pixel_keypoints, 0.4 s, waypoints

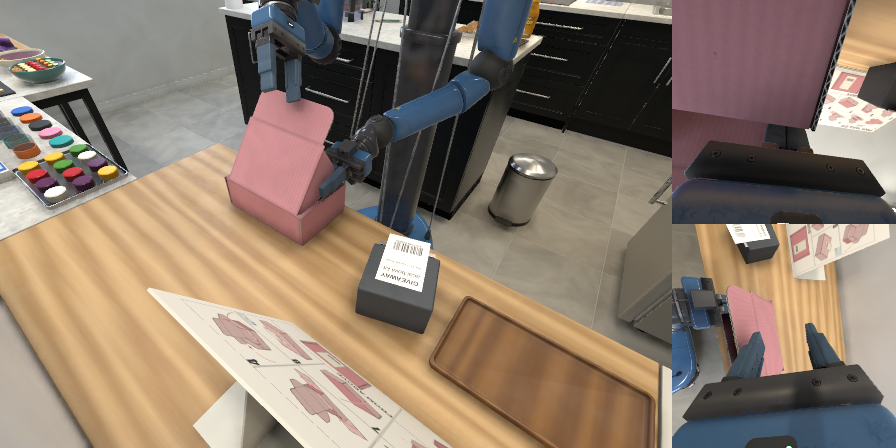R -99 -245 579, 3 100 5, -50 6 -86, 58. L -30 -75 658, -59 65 -47, 80 42 -42, 6. Base. Camera 1293, 2 -74 -68

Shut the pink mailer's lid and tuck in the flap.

R441199500457309500429289500 L517397500489448502481442498 B500500500
